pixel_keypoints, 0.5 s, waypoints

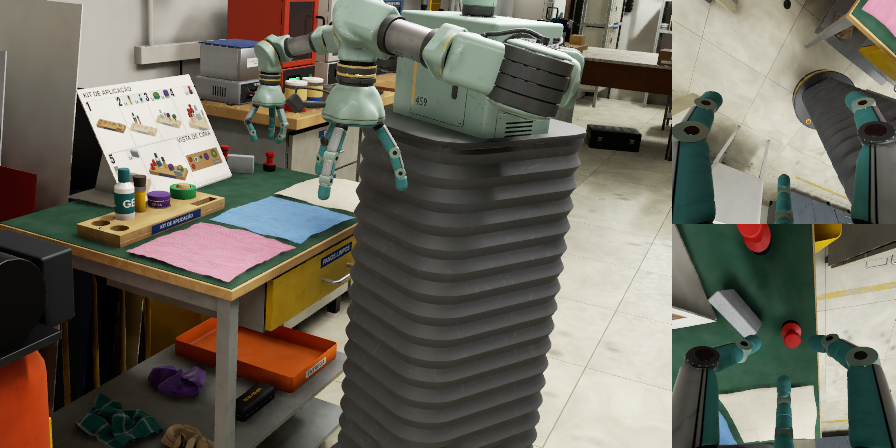R -194 -248 2285, -6 95 30, 92 -6 38, 59, tips 0 -38 147, 33 19 147, -32 19 147. L 20 -68 1247, -6 95 31, -55 -29 79, 142, tips 0 82 147, 71 -41 147, -71 -41 147. Base. Camera 1382, 6 -95 -31

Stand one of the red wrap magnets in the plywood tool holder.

R434331512418394511446392513t500500500i500500500m500500500 L517318500 B500500500
